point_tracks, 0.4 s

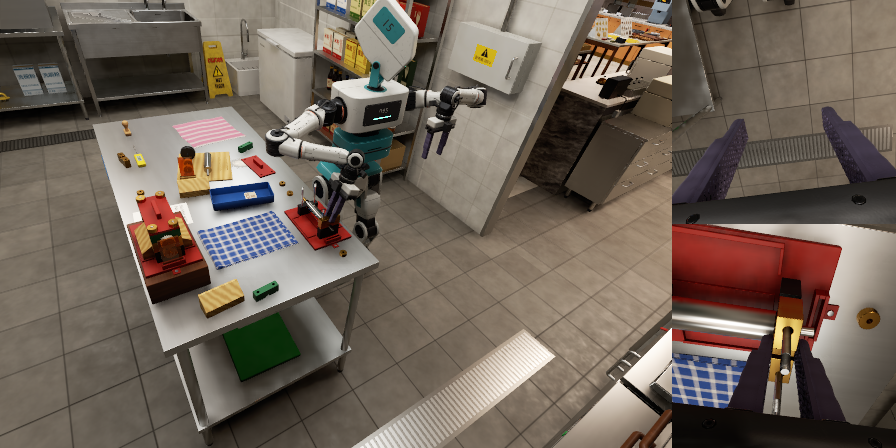R -23 -28 1453, -37 82 44, 54 58 -62, 24. L 421 -308 1608, -10 77 64, 83 -28 48, 80. Base. Camera 1005, 10 -77 -63
0: (340.7, 190.0, 1.400)
1: (326.3, 212.9, 1.467)
2: (332.1, 219.2, 1.440)
10: (438.9, 127.2, 1.531)
11: (439.1, 150.5, 1.631)
12: (422.9, 154.9, 1.584)
base: (0.000, 0.000, 0.000)

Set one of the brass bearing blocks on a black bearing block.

0: (340.5, 191.6, 1.405)
1: (325.4, 213.5, 1.475)
2: (332.8, 221.5, 1.440)
10: (438.9, 127.1, 1.532)
11: (439.1, 150.4, 1.632)
12: (422.9, 154.8, 1.584)
